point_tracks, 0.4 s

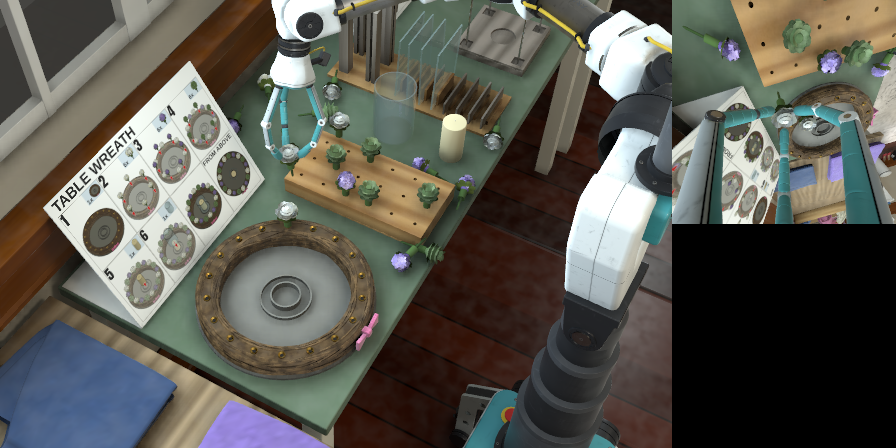R -91 -143 1773, -7 84 54, 27 54 -80, 35, tips 0 -23 199, 20 12 199, -21 13 199. Base. Camera 2229, -1 -62 -78
0: (290.9, 92.3, 1.708)
1: (284.8, 142.4, 1.795)
2: (291.2, 155.8, 1.751)
3: (0.000, -0.023, 0.199)
4: (0.020, 0.012, 0.199)
5: (-0.021, 0.013, 0.199)
base: (0.000, 0.000, 0.000)

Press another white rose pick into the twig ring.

0: (327.8, 113.1, 1.623)
1: (318.3, 166.1, 1.704)
2: (320.7, 177.0, 1.671)
3: (0.000, -0.011, 0.195)
4: (0.005, 0.004, 0.194)
5: (-0.006, 0.002, 0.194)
